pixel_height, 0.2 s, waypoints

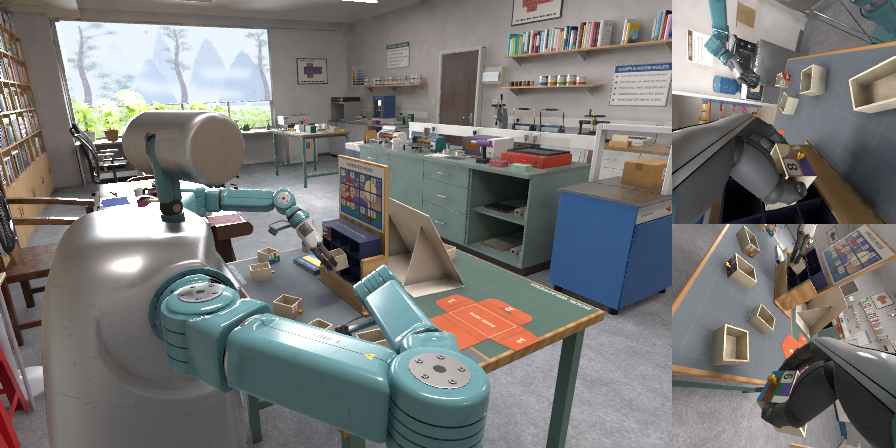R 127 496 704, 34 94 -4, 12 0 99, 48, tips 15 15 124, 21 78 125, 4 78 125. L -40 487 1163, 51 84 19, -36 1 93, 48, tips 15 -14 124, 21 -77 125, 4 -77 125. Base. Camera 628, -1 30 95, 100 3 0

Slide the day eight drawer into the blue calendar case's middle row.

R407354131500500500486t501520497i500488498m500492498 L329259145498492508485t501481497i500512498m500508498 B500500500
